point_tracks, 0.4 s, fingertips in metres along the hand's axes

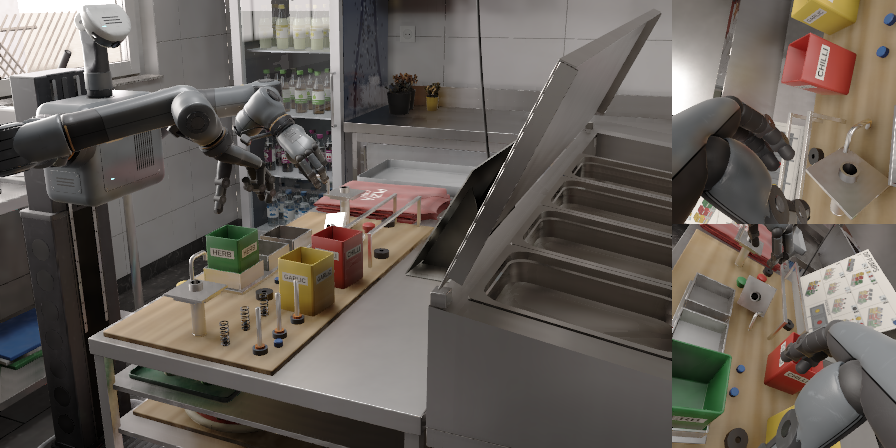R -192 -47 1547, 3 95 32, 76 -23 61, 96, tips 17 -10 123, 29 104 124, 6 105 125, -13 40 66. L -52 -110 1846, 48 76 43, -42 -22 88, 39, tips 17 -19 124, 26 -74 125, 6 -75 125, -13 -40 67. Base. Camera 649, -2 -95 -31
0: (237.3, 142.5, 1.509)
1: (217.2, 206.2, 1.511)
2: (264.4, 194.4, 1.582)
3 thumb: (0.017, -0.010, 0.123)
4 index: (0.029, 0.104, 0.124)
5 middle: (0.006, 0.105, 0.125)
6 ring: (-0.013, 0.040, 0.066)
10: (288.8, 138.1, 1.795)
11: (309.0, 176.0, 1.872)
12: (318.7, 180.1, 1.820)
13 thumb: (0.017, -0.019, 0.124)
14 index: (0.026, -0.074, 0.125)
15 middle: (0.006, -0.075, 0.125)
16 ring: (-0.013, -0.040, 0.067)
base: (0.000, 0.000, 0.000)

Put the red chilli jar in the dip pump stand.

0: (246.3, 135.9, 1.458)
1: (222.4, 200.5, 1.468)
2: (276.5, 191.3, 1.522)
4 index: (0.028, 0.104, 0.125)
6 ring: (-0.013, 0.040, 0.065)
10: (276.5, 171.3, 1.770)
11: (307.0, 199.5, 1.850)
12: (317.2, 202.1, 1.803)
13 thumb: (0.017, -0.021, 0.124)
14 index: (0.026, -0.073, 0.125)
15 middle: (0.006, -0.073, 0.125)
